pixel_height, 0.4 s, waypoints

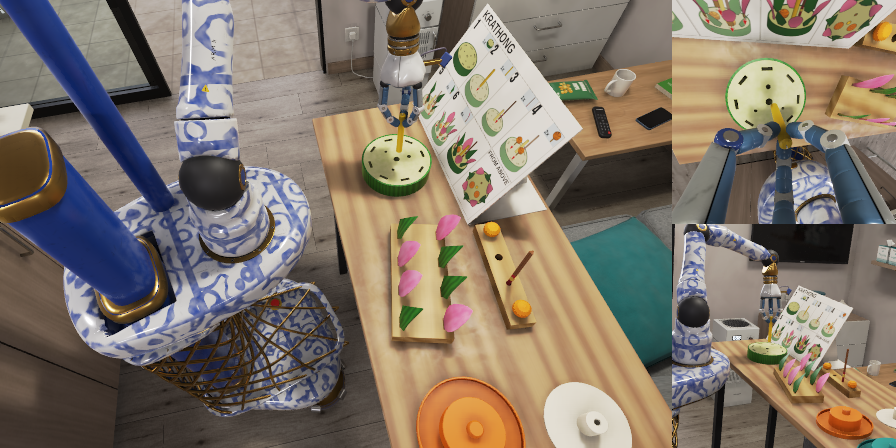R 116 626 672, 5 97 -23, -30 -21 -93, 9, tips 0 -13 146, 10 6 146, -11 6 146. Base. Camera 795, -4 84 54, 100 4 0

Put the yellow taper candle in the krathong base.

R399126147501500500491t500510495i487493492m512491493 B500500500
